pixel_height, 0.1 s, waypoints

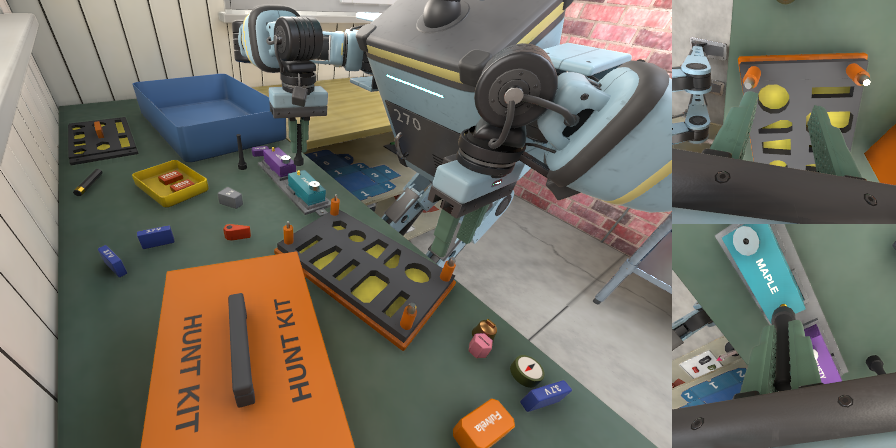R -62 303 656, 0 100 0, -94 0 -34, 10. L 187 283 336, 1 100 0, -83 0 -56, 45. Base. Camera 419, 4 62 78, 100 -7 0

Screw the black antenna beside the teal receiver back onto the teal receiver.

R298152099500502500490 L452239137501500501500 B500500500
